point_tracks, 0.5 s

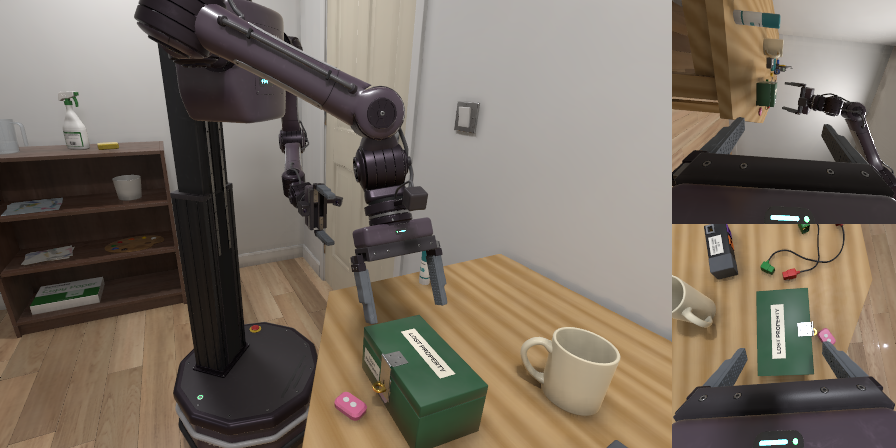R 102 118 531, 17 98 -7, -92 14 -35, 107. L -16 -11 888, 39 35 -85, 2 -93 -37, 110. Camera 1233, 2 -93 -36
0: (390.2, 223.0, 0.539)
1: (441.3, 295.0, 0.553)
2: (366.4, 314.2, 0.508)
10: (311.7, 203.3, 0.990)
11: (329.0, 192.7, 0.864)
12: (328.1, 242.5, 0.912)

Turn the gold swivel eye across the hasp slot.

0: (382.9, 184.5, 0.543)
1: (434.8, 256.8, 0.558)
2: (357.8, 272.9, 0.512)
10: (311.7, 203.2, 0.990)
11: (328.9, 192.5, 0.864)
12: (328.1, 242.3, 0.912)
